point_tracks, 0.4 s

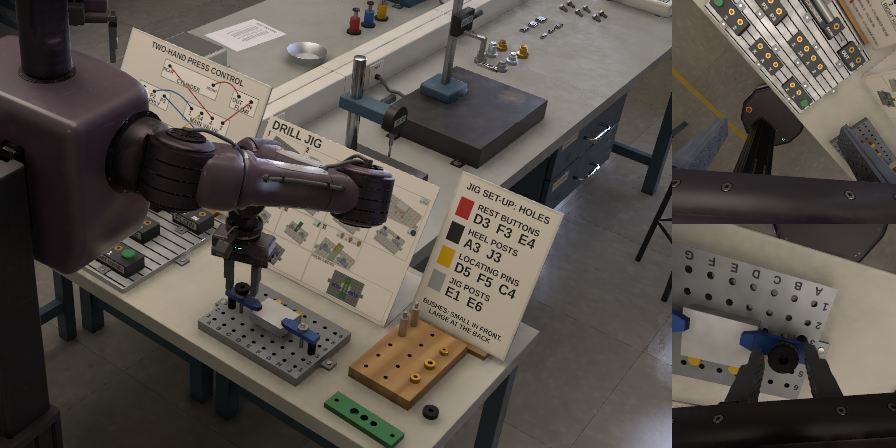R -181 120 1898, -8 82 56, -96 -23 19, 39. L -479 -317 1841, -8 82 57, 99 -1 16, 110. Base. Camera 1274, 8 -82 -57
0: (242.9, 234.2, 1.831)
1: (255.6, 288.7, 1.893)
2: (226.7, 281.4, 1.904)
10: (74.6, -7.6, 1.773)
11: (114.5, 54.1, 1.851)
12: (42.9, 53.0, 1.830)
base: (0.000, 0.000, 0.000)

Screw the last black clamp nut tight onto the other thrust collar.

0: (244.7, 228.0, 1.821)
1: (257.4, 283.1, 1.882)
2: (228.4, 275.8, 1.894)
10: (74.5, -7.6, 1.773)
11: (114.4, 54.1, 1.851)
12: (42.8, 53.1, 1.830)
